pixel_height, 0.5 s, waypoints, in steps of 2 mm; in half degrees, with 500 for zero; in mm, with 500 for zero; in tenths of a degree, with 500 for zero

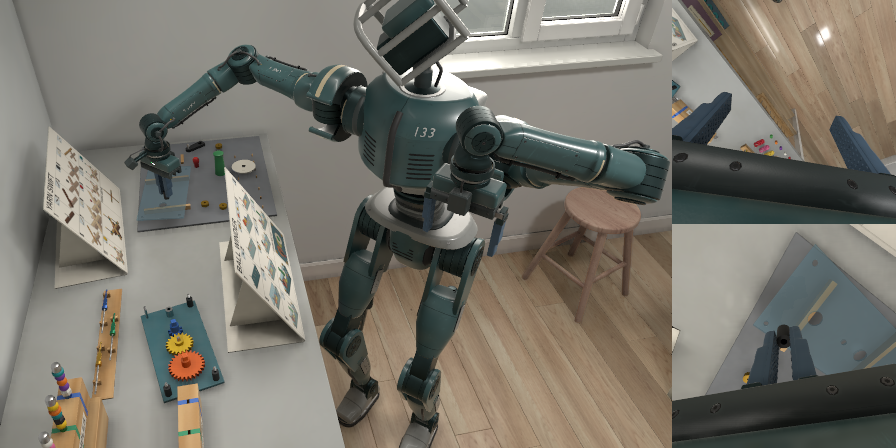R -474 1046 1437, 0 100 0, -85 0 53, 14. L 227 684 819, 0 100 0, 85 0 -53, 110. Base. Camera 1932, 1 63 78, 100 -2 0

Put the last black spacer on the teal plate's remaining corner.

R154232444500492500486 L459235624 B500500500
